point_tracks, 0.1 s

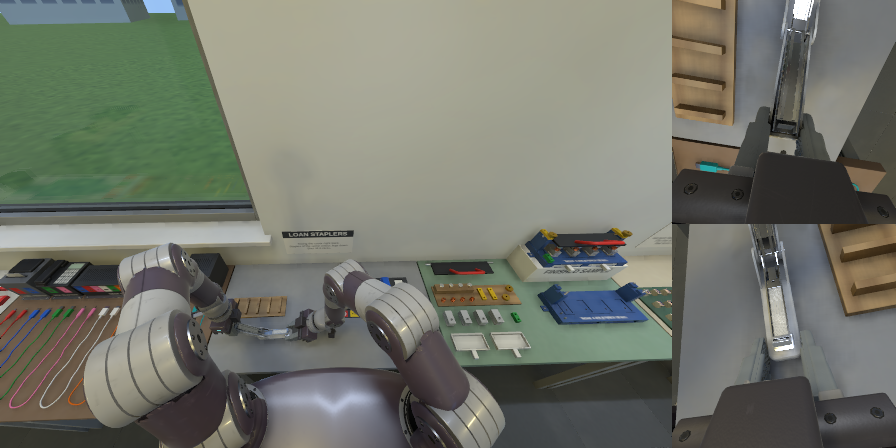R -170 404 836, -74 49 47, -3 -71 70, 33. L -355 361 782, 0 71 71, 4 71 -71, 29. Base. Camera 895, 0 -71 -70
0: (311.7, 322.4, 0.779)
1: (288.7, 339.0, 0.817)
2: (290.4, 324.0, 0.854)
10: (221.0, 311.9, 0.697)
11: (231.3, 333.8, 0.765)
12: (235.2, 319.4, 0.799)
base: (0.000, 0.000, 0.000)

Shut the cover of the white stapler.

0: (311.8, 322.4, 0.780)
1: (289.5, 334.2, 0.830)
2: (290.2, 328.5, 0.844)
10: (229.2, 307.2, 0.678)
11: (239.2, 329.9, 0.747)
12: (242.7, 315.9, 0.780)
